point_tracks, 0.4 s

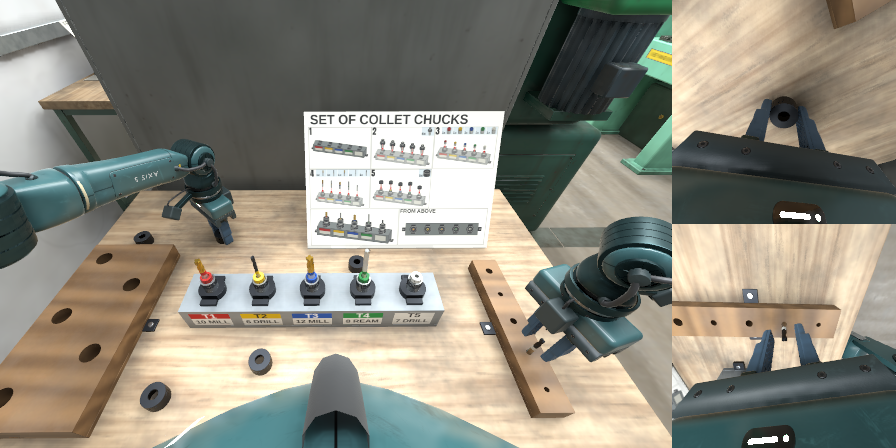R 318 182 439, 0 73 69, 26 66 -70, 30. L -273 25 683, 0 73 68, -75 -46 48, 35. Base. Head 0 44. Camera 507, 0 -72 -69
0: (587.2, 298.3, 0.357)
1: (528.2, 325.6, 0.457)
2: (552.9, 356.3, 0.422)
10: (206.3, 193.7, 0.601)
11: (215.5, 228.2, 0.696)
12: (228.1, 239.1, 0.670)
base: (0.000, 0.000, 0.000)
head: (0.000, 0.767)

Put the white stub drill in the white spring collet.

0: (587.2, 299.3, 0.356)
1: (534.7, 334.4, 0.446)
2: (544.6, 346.8, 0.432)
10: (206.2, 193.6, 0.600)
11: (216.6, 229.1, 0.693)
12: (226.9, 237.9, 0.672)
